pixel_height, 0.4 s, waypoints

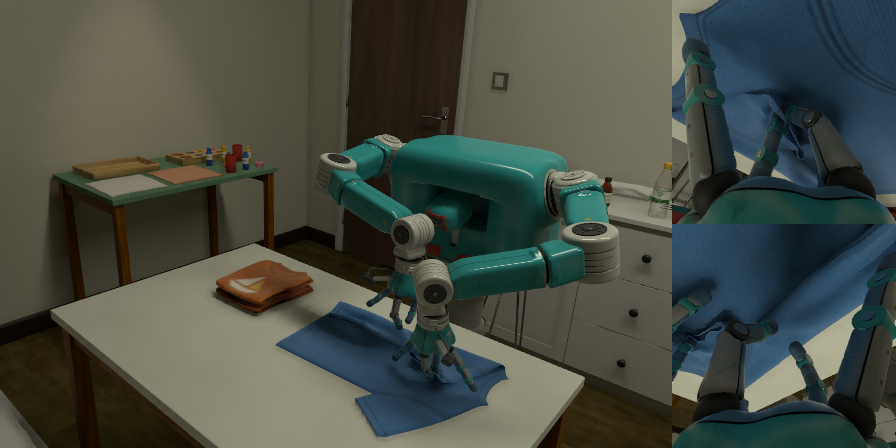R 170 594 1056, -1 100 0, 63 1 77, 21, tips 0 -18 123, 95 0 110, 0 17 123, -93 0 111. L 213 629 916, 11 99 13, -58 17 -80, 0, tips 0 6 125, 86 0 117, 0 -5 128, -85 0 118. Base. Camera 655, 1 33 94, 100 -3 0

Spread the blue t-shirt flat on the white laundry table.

R421333042499498501500t500500500i502500499m500500500r498500498 L432372026500500500501t500480488i500500500m500530481r500500500 B500500500
